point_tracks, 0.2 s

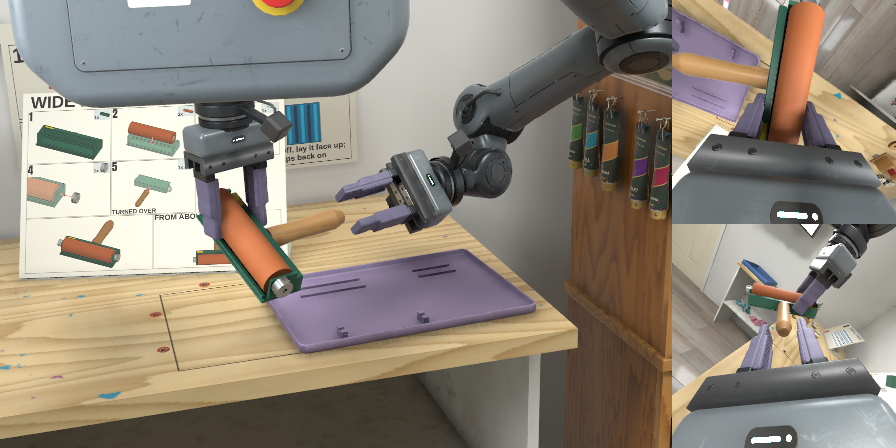R 25 -19 1336, -82 25 -51, -43 -87 26, 36. L -122 -4 1276, 5 93 36, -81 25 -53, 52. Base. Camera 1444, -4 -94 -33
0: (428.4, 185.6, 1.397)
1: (364.2, 227.2, 1.329)
2: (345.1, 188.7, 1.343)
10: (225.4, 123.7, 1.233)
11: (208.4, 227.2, 1.257)
12: (259.5, 212.5, 1.295)
base: (0.000, 0.000, 0.000)

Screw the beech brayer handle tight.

0: (442.4, 177.0, 1.409)
1: (377.9, 219.0, 1.344)
2: (362.1, 178.2, 1.350)
10: (211.2, 133.3, 1.251)
11: (213.2, 232.0, 1.282)
12: (235.4, 224.6, 1.300)
